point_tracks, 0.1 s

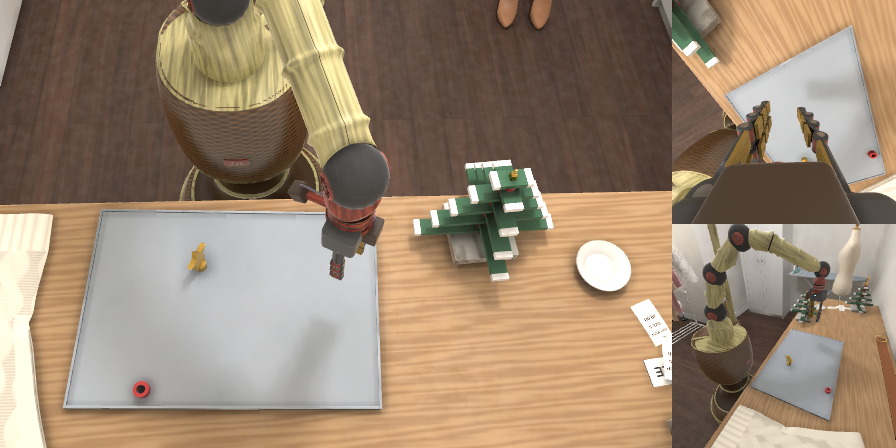R 14 55 958, -3 41 91, -41 83 -39, 43. Base. Camera 1080, 4 -43 -90
0: (347.6, 226.9, 0.849)
1: (351.4, 240.0, 0.970)
2: (335.9, 272.6, 0.946)
base: (0.000, 0.000, 0.000)

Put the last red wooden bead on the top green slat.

0: (315.2, 246.1, 0.852)
1: (325.1, 258.8, 0.973)
2: (304.2, 289.2, 0.949)
